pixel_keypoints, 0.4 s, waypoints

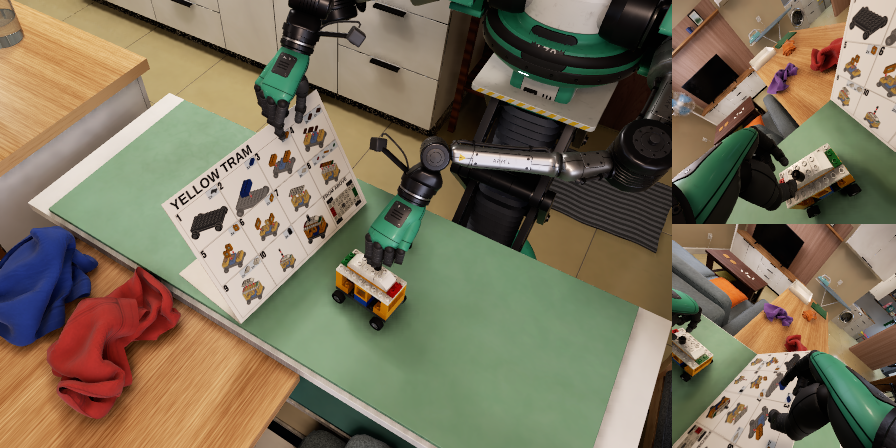R -85 -183 1017, 0 62 78, -53 66 -53, 23, tips 15 20 124, 15 73 126, 7 44 74, -10 40 66, -21 39 60. L 83 58 1024, -3 62 79, 62 -61 50, 11, tips 15 -28 124, 15 -66 126, 6 -44 74, -10 -40 65, -21 -38 59. Base. Camera 1017, 0 -62 -78

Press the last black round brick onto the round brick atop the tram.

R449271500461341502446363499t500500500i500500500m500500500r500500500l500500499 L563440500561495501550513499t500503500i500498499m500500500r500500500l500500500 B500500500
